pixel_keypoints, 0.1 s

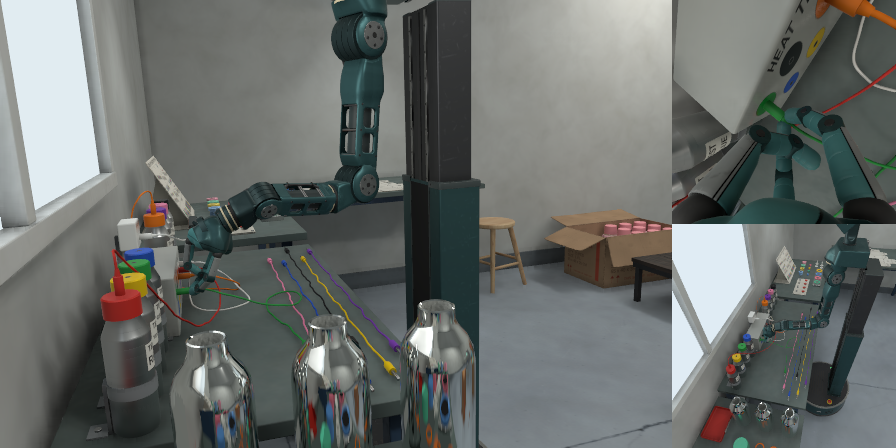R -312 136 1174, -39 92 7, 88 36 30, 17, tips 0 30 106, 9 5 152, -9 5 152. Base. Camera 447, -5 -98 -20

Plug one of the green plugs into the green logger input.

R377517500345587499367597502t500500500i511506499m489506499 B500500500
